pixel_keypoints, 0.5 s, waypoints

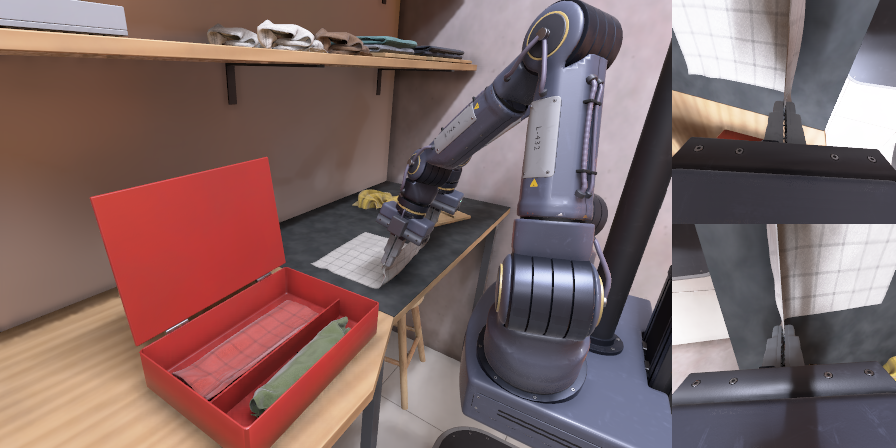R 254 7 1036, -13 82 56, -82 -41 41, 2. L 118 80 853, -32 86 39, 77 48 -43, 2. Base. Camera 471, 2 -93 -38

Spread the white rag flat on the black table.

R577438547583501519572499526 L540473533537548527532545524 B500500500
